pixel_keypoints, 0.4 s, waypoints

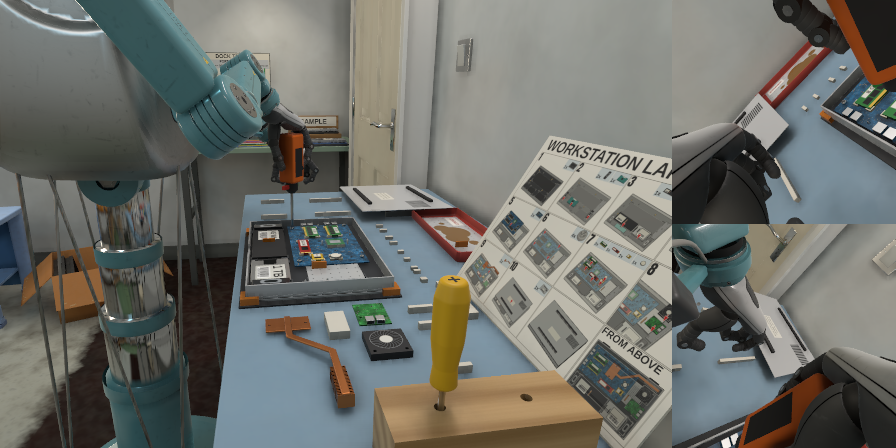R -103 -138 1022, 5 95 31, 75 -24 61, 36, tips 7 20 124, 22 68 125, 6 73 126. L -108 -100 1177, 0 95 30, -100 2 -7, 28, tips 16 -17 107, 16 -77 108, 6 -43 74. Base. Camera 348, 0 -95 -30

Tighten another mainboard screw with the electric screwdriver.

R449323498446407500460402494t522531491i499483494m499486496 L457372499450441500465441499t500500500i500500500m500499499 B500500500
